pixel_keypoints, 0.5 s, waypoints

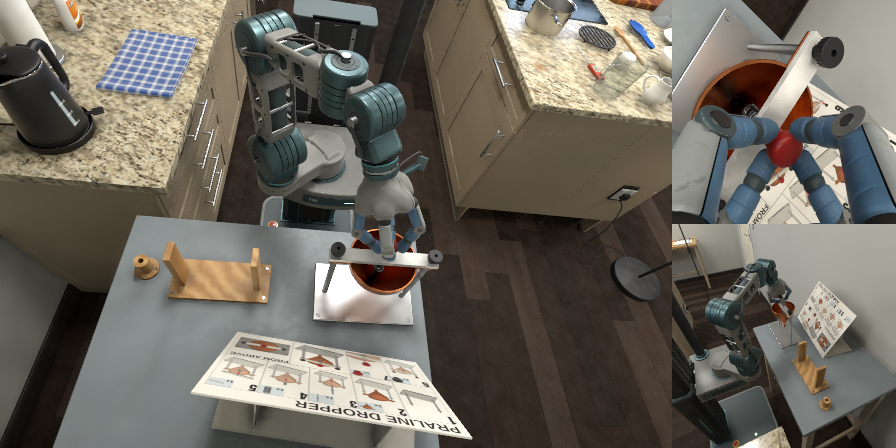R 104 42 674, 18 80 58, -13 60 -79, 23, tips 0 -20 155, 20 0 156, 0 22 156, -21 0 156. Base. Camera 846, 14 -51 -85

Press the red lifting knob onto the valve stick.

R546453499553525493553538511t500518491i470500482m500471483r527500484 B500500500
